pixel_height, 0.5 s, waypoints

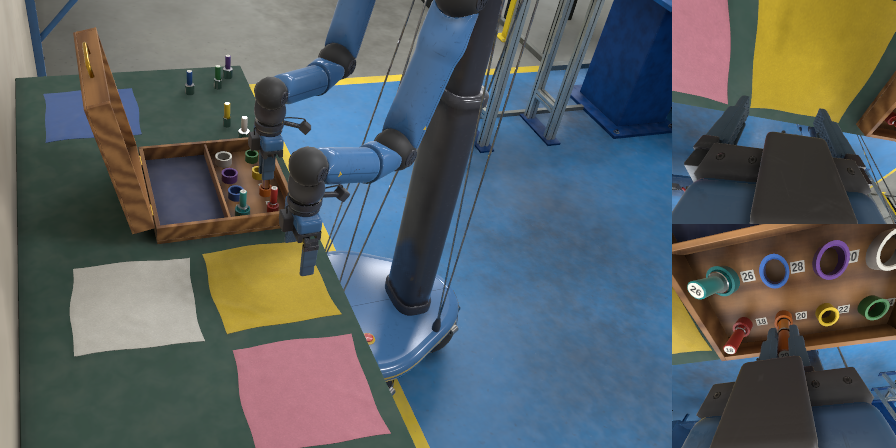R -52 1082 1474, 0 100 0, -34 0 94, 17. L 39 1031 1130, 0 100 0, -35 0 94, 94. Base. Camera 1162, 7 64 77, 99 -11 0

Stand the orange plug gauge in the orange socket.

R265175067500500500496 L298252132 B500500500
